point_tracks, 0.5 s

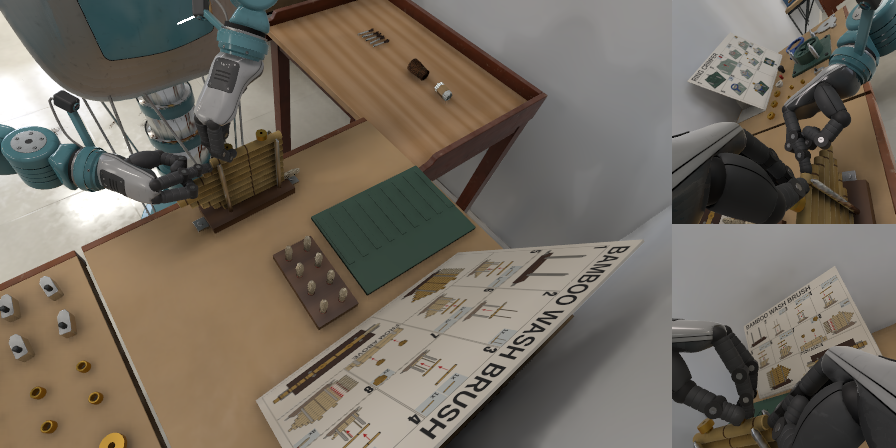R -206 -85 577, 80 -26 54, 55 67 -50, 0, tips 21 44 80, 17 49 125, 6 43 75. L -166 -116 572, -9 55 83, 30 -78 55, 0, tips 30 -49 120, 22 -57 126, 5 -52 123. Base. Camera 586, 9 -54 -84
0: (114.5, 183.9, 0.512)
1: (199.1, 163.9, 0.582)
2: (204.0, 171.7, 0.572)
3: (0.021, 0.044, 0.080)
4: (0.017, 0.049, 0.125)
5: (0.006, 0.043, 0.075)
10: (211.3, 78.1, 0.472)
11: (229.1, 142.4, 0.577)
12: (223.1, 151.1, 0.566)
13: (0.030, -0.049, 0.120)
14: (0.022, -0.057, 0.126)
15: (0.005, -0.052, 0.123)
base: (0.000, 0.000, 0.000)

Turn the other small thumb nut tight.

0: (115.1, 184.8, 0.513)
1: (199.5, 165.1, 0.583)
2: (204.4, 172.9, 0.573)
4: (0.015, 0.058, 0.126)
10: (211.5, 79.8, 0.475)
11: (232.3, 138.2, 0.586)
12: (220.2, 155.9, 0.565)
13: (0.019, -0.028, 0.125)
14: (0.024, -0.066, 0.126)
15: (0.006, -0.065, 0.125)
